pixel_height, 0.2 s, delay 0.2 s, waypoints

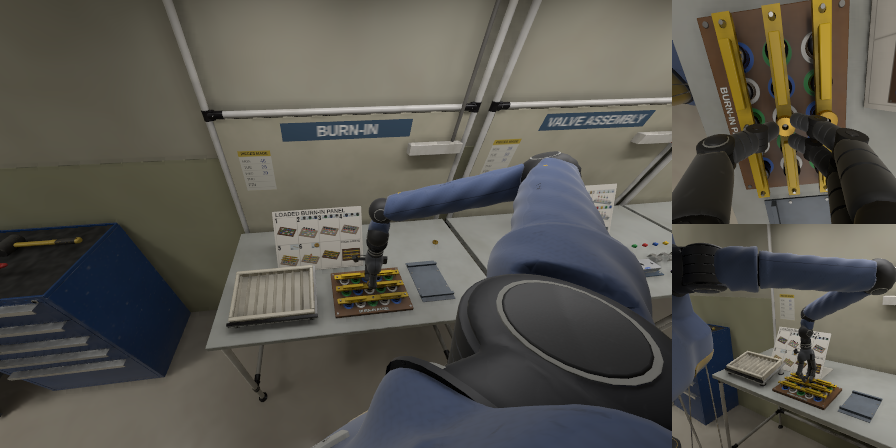R 147 806 582, 0 100 -1, 8 1 100, 12, tips 0 -18 176, 15 17 177, -15 17 178. Base. Camera 888, 0 64 77, 100 0 0

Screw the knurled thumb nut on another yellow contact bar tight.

R370280083500422500506t500497500i500503500m500503500 B500500500
